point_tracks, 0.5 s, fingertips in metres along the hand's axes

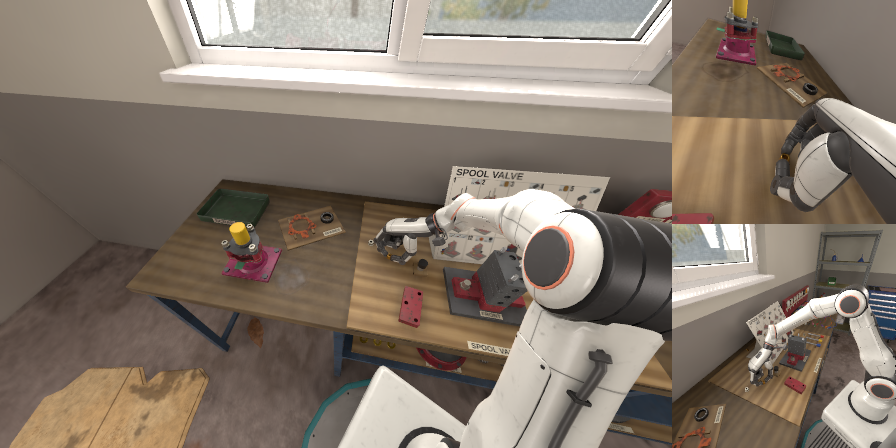R 185 119 790, -19 81 56, -76 -48 43, 1, tips 24 50 154, 26 81 156, 9 62 91, -14 58 81, -30 58 74. Base. Camera 687, 0 -69 -73
0: (399.4, 230.0, 0.722)
1: (390.0, 258.5, 0.785)
2: (384.9, 255.3, 0.794)
3 thumb: (0.024, 0.050, 0.154)
4 index: (0.026, 0.081, 0.156)
5 middle: (0.009, 0.062, 0.091)
6 ring: (-0.014, 0.058, 0.081)
7 little: (-0.030, 0.058, 0.074)
base: (0.000, 0.000, 0.000)

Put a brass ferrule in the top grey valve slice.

0: (430.1, 210.9, 0.667)
1: (416.3, 242.8, 0.731)
2: (410.9, 239.2, 0.741)
3 thumb: (0.026, 0.062, 0.148)
4 index: (0.028, 0.070, 0.151)
5 middle: (0.009, 0.064, 0.089)
6 ring: (-0.015, 0.061, 0.080)
7 little: (-0.030, 0.059, 0.073)
